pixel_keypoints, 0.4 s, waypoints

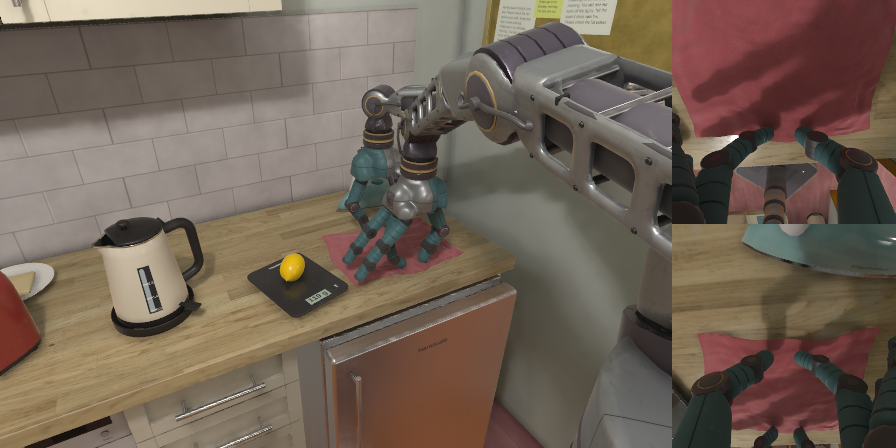R 118 -12 1260, 1 88 48, 93 -19 31, 34, tips 0 -32 232, 37 164 207, 0 30 234, -37 164 206. L 197 84 1090, 3 86 50, 93 -21 31, 35, tips 0 33 231, 37 -164 207, 0 -30 234, -37 -164 207. Camera 640, -3 -88 -48

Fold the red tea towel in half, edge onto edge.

R540439501529496500547490502t500499500i500500500m500500500r500500500 L578488502t500500500i500500500m500500500r500500500
